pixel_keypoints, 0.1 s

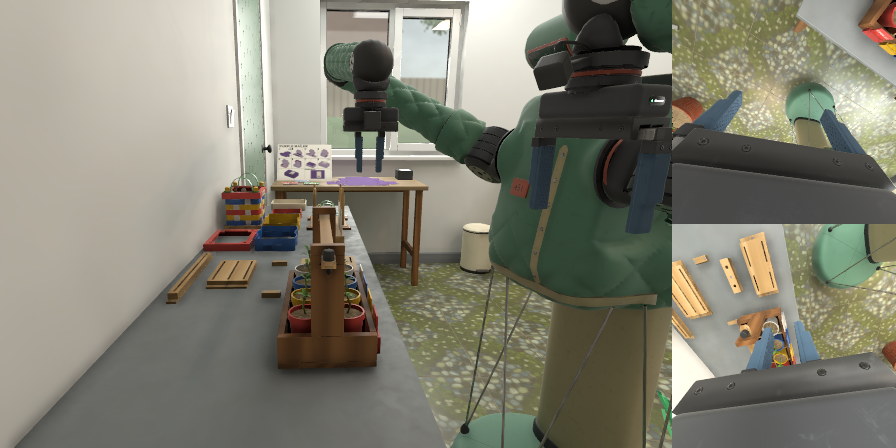R 70 -123 855, -1 97 24, 100 -1 4, 30. L 263 -17 427, 0 97 23, -30 -22 93, 110. Base. Camera 351, 1 -97 -23

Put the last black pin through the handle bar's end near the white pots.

done
